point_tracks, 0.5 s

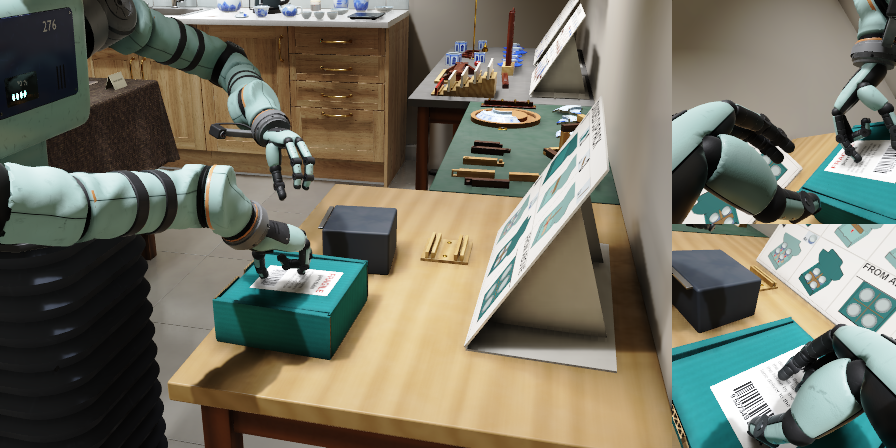R -75 65 1036, -8 66 75, 98 -8 18, 25, tips 13 13 105, 13 66 105, 5 37 63. L -69 -56 1126, 15 96 -22, -56 27 78, 40, tips 13 -13 105, 18 -65 105, 3 -66 106. Base. Camera 521, -1 -93 -37
0: (284.3, 212.4, 0.946)
1: (266.0, 270.5, 1.032)
2: (297.8, 267.5, 1.040)
3: (0.013, 0.013, 0.105)
4: (0.013, 0.066, 0.105)
5: (0.005, 0.037, 0.063)
10: (279.7, 113.8, 1.153)
11: (280.1, 192.2, 1.150)
12: (300.1, 180.2, 1.103)
13: (0.013, -0.013, 0.105)
14: (0.018, -0.065, 0.105)
15: (0.003, -0.066, 0.106)
base: (0.000, 0.000, 0.000)

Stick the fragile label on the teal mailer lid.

0: (262.7, 192.6, 0.909)
1: (252.0, 256.2, 0.996)
2: (284.6, 250.7, 1.003)
5: (0.005, 0.036, 0.062)
10: (292.2, 108.9, 1.179)
11: (285.9, 185.4, 1.177)
12: (303.4, 175.4, 1.127)
